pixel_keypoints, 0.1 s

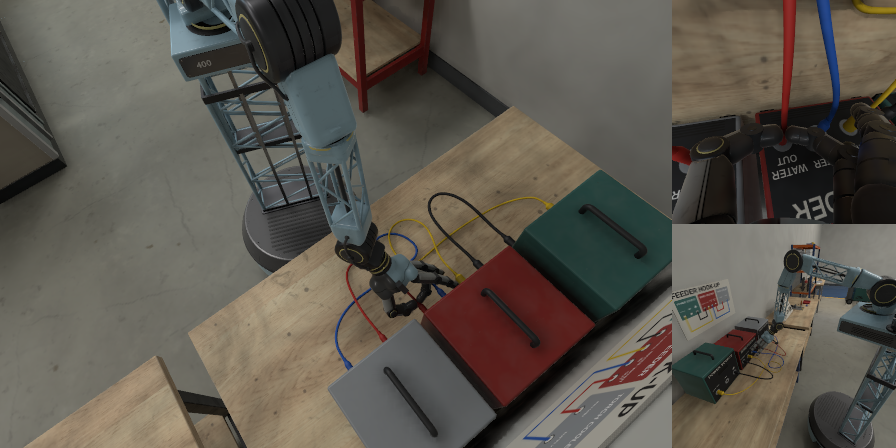R 212 203 1019, 60 60 53, 72 -69 -3, 2, tips 0 -13 158, 30 96 176, 0 11 161, -30 97 175. Base. Camera 1952, -11 -46 -88

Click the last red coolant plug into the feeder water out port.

R558583497580623496584618496t500513491i500499500m500475484r500498501 B500500500
